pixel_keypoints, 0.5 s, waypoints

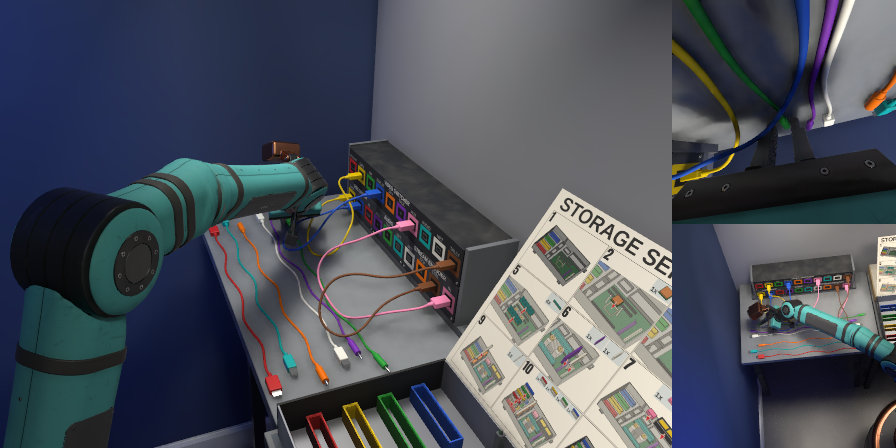R -107 -14 1312, -17 28 94, -98 9 -20, 20. Camera 641, 2 -88 -48

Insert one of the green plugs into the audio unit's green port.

R459467501457492500448493503
